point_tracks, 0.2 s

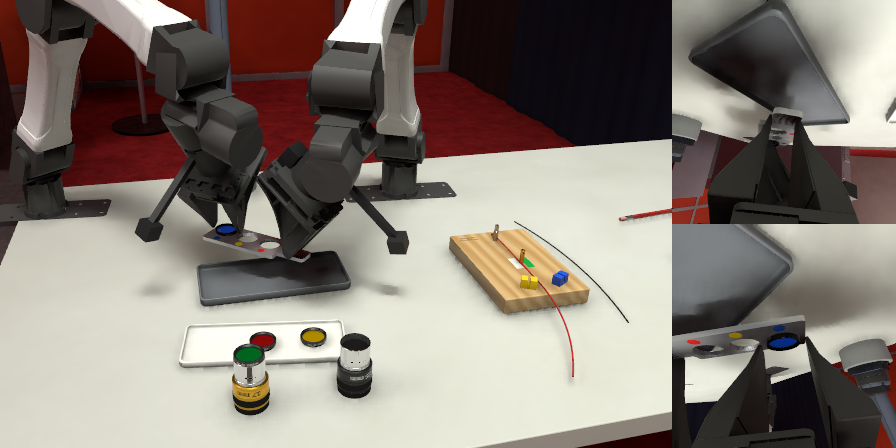R -154 -1 932, 22 52 82, -91 -20 37, 41. L -54 32 886, -58 57 59, -46 37 -81, 23. Camera 472, 1 -90 -44
0: (189.9, 172.1, 0.833)
1: (243.2, 226.8, 0.920)
2: (206.2, 218.0, 0.943)
10: (347.6, 193.2, 0.816)
11: (286.1, 253.5, 0.869)
12: (302.4, 240.5, 0.904)

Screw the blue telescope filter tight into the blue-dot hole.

0: (190.0, 173.5, 0.833)
1: (239.4, 226.7, 0.923)
2: (210.3, 219.7, 0.941)
10: (347.6, 193.2, 0.816)
11: (288.3, 252.1, 0.873)
12: (300.8, 242.1, 0.900)
